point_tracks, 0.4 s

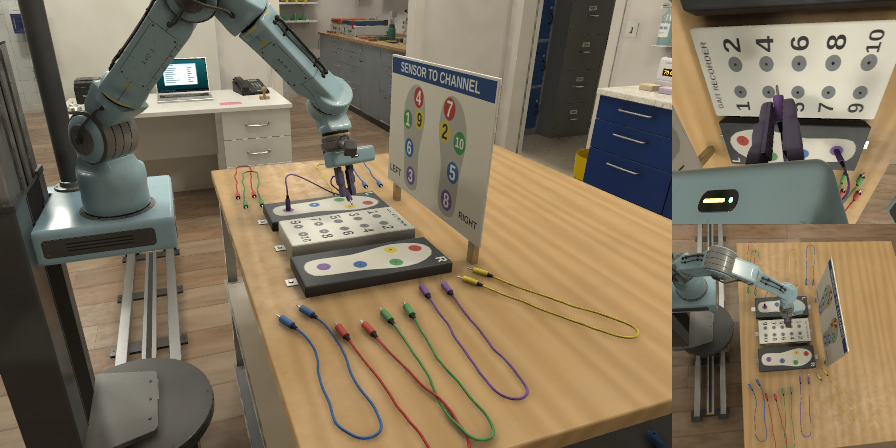R 20 -71 1078, 17 98 11, -88 21 -44, 11. Base. Camera 480, 0 -91 -41
0: (334.4, 133.7, 1.064)
1: (350.3, 188.5, 1.085)
2: (337.9, 191.0, 1.071)
base: (0.000, 0.000, 0.000)

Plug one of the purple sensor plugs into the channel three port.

0: (345.4, 122.6, 1.024)
1: (350.5, 178.6, 1.073)
2: (342.1, 180.0, 1.065)
